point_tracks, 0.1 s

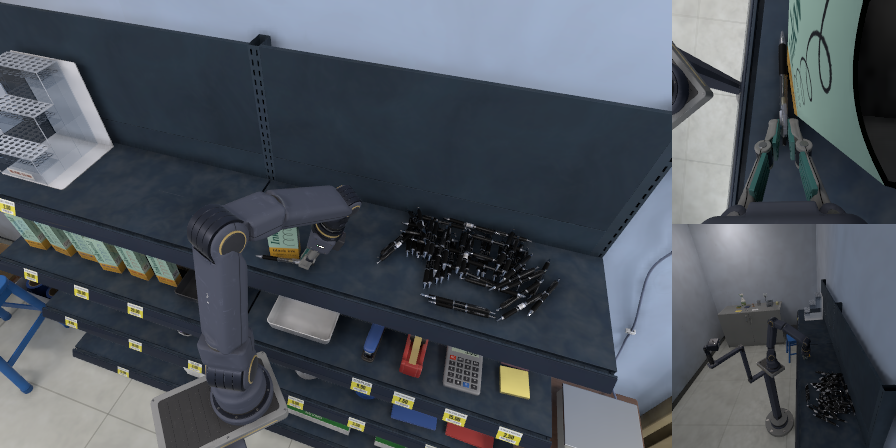R -71 86 998, -40 58 71, 16 -72 68, 10. Camera 807, 1 -68 -73
0: (324.4, 230.5, 0.913)
1: (304.1, 263.8, 0.988)
2: (306.7, 254.1, 1.008)

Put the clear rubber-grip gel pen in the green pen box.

0: (324.8, 230.2, 0.909)
1: (304.9, 262.1, 0.988)
2: (306.6, 255.6, 1.002)
